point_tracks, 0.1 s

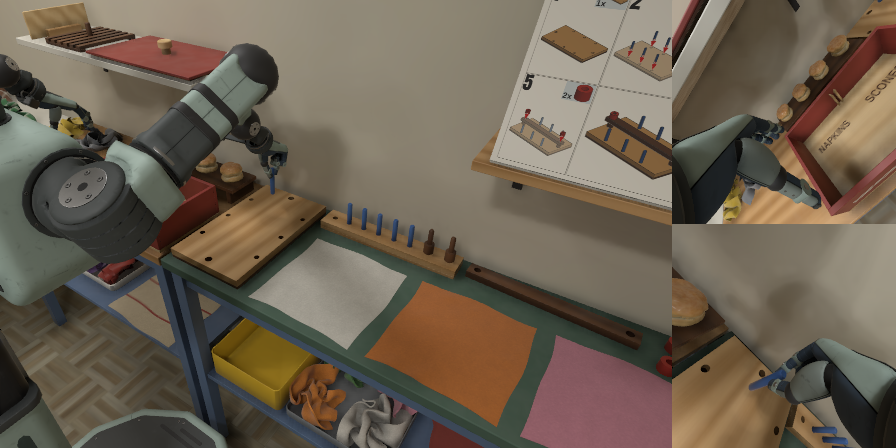R -161 -130 1152, -4 79 61, 55 -49 67, 0, tips 13 32 104, 13 50 105, 6 38 53, -8 36 47. L -657 -226 1135, -2 82 58, -55 48 -69, 81, tips 13 10 103, 18 -89 104, 3 -89 105, -11 -90 102. Base. Camera 694, 2 -81 -58
0: (269.1, 128.6, 1.079)
1: (268.8, 173.6, 1.146)
2: (273.9, 170.3, 1.159)
3: (0.013, 0.032, 0.104)
4: (0.013, 0.050, 0.105)
5: (0.006, 0.038, 0.053)
6: (-0.008, 0.036, 0.047)
10: (55.4, 84.7, 1.065)
11: (52.1, 139.4, 1.100)
12: (90.3, 125.7, 1.169)
13: (0.013, 0.010, 0.103)
14: (0.018, -0.089, 0.104)
15: (0.003, -0.089, 0.105)
16: (-0.011, -0.090, 0.102)
base: (0.000, 0.000, 0.000)

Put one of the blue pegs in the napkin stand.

0: (260.1, 125.8, 1.087)
1: (261.0, 171.2, 1.152)
2: (265.5, 167.7, 1.167)
3: (0.015, 0.051, 0.096)
4: (0.017, 0.031, 0.096)
5: (0.006, 0.037, 0.054)
6: (-0.008, 0.035, 0.047)
10: (55.5, 84.8, 1.065)
11: (52.1, 139.5, 1.100)
12: (90.3, 125.8, 1.169)
